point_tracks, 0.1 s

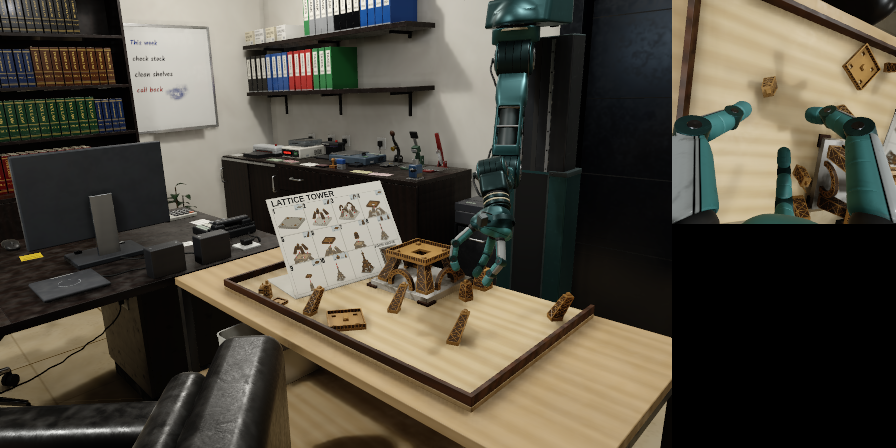R 315 109 1185, -37 92 13, -41 -29 87, 69, tips 0 -51 153, 32 19 152, -35 20 153. Base. Camera 594, -4 -96 -26
0: (492.3, 222.3, 1.169)
1: (484.0, 277.4, 1.147)
2: (459.3, 263.2, 1.224)
3: (0.000, -0.051, 0.153)
4: (0.032, 0.019, 0.152)
5: (-0.035, 0.020, 0.153)
base: (0.000, 0.000, 0.000)

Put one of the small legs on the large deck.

0: (497.8, 235.6, 1.150)
1: (485.8, 289.8, 1.133)
2: (463.7, 277.5, 1.189)
3: (0.000, -0.039, 0.153)
4: (0.022, 0.014, 0.152)
5: (-0.024, 0.014, 0.153)
